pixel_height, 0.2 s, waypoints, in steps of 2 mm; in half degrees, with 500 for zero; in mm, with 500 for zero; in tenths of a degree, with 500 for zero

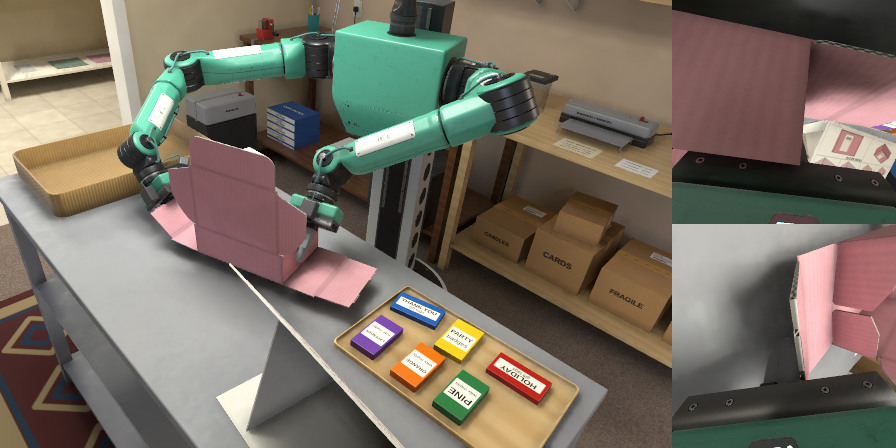R -328 679 999, 54 70 -47, 62 -71 -33, 0. L -44 635 848, -32 70 -63, 89 -1 -46, 2. Base. Camera 1528, 3 55 84, 100 -6 0

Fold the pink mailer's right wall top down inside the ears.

R185225428500500499501 L296261437500500500498 B500500500
